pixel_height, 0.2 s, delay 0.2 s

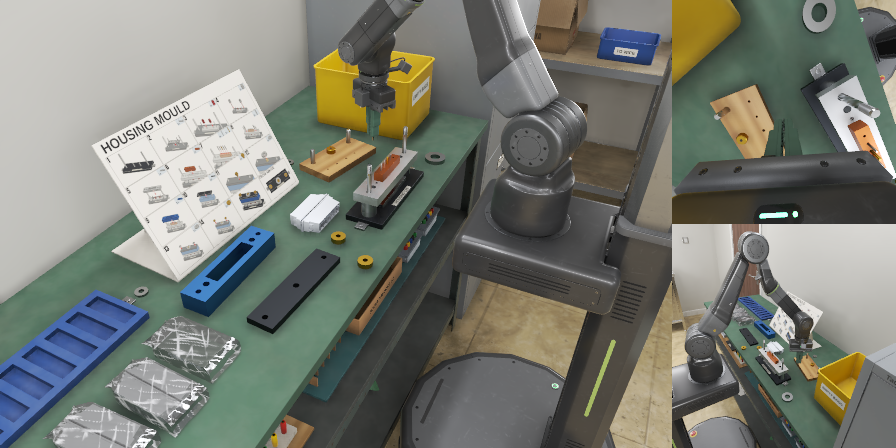R 77 658 1297, 0 100 1, 56 0 -83, 2. Base. Camera 761, -1 59 81, 100 2 0

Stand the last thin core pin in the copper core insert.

R381132126500467500498
